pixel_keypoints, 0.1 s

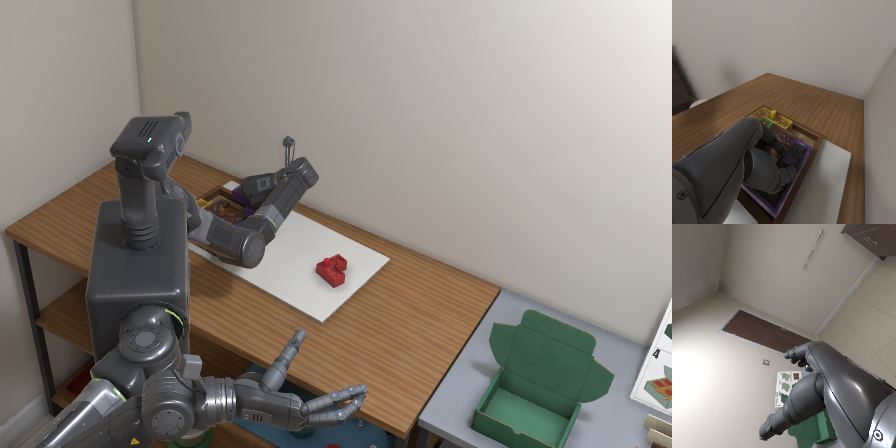R -11 194 1129, 70 -51 49, 70 60 -37, 96, tips 15 -12 123, 21 106 124, 4 106 125, -13 107 122, -28 104 102. L -241 -95 2343, -25 22 94, 95 -10 28, 4, tips 15 -32 124, 16 -57 126, 7 -45 63, -10 -43 56, -22 -42 51. Base. Camera 1474, 7 -79 -61

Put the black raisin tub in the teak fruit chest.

R427789500463666500521750500 L422433500419449499412450500t501489497i501512496m500500500r500500500l501501501 B500500500
